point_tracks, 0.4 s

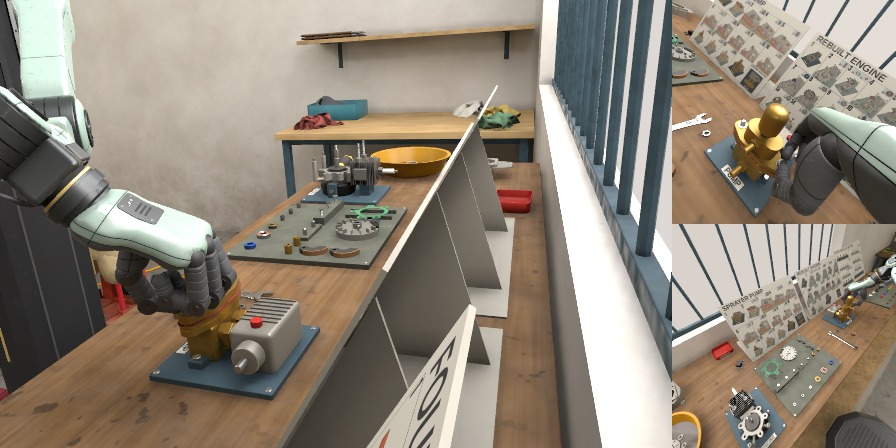R -166 101 610, 9 89 45, 100 -9 -4, 1, tips 22 39 128, 25 67 131, 8 52 85, -14 49 76. Base. Camera 363, -7 -95 -32
0: (163.8, 218.1, 0.555)
1: (179.8, 313.2, 0.610)
2: (198.0, 311.7, 0.609)
3: (0.022, 0.039, 0.128)
4: (0.025, 0.067, 0.131)
5: (0.008, 0.052, 0.085)
6: (-0.014, 0.049, 0.076)
base: (0.000, 0.000, 0.000)

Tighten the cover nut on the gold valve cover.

0: (160.3, 219.2, 0.557)
1: (179.9, 313.3, 0.612)
2: (196.2, 313.5, 0.608)
3: (0.023, 0.042, 0.127)
4: (0.026, 0.063, 0.129)
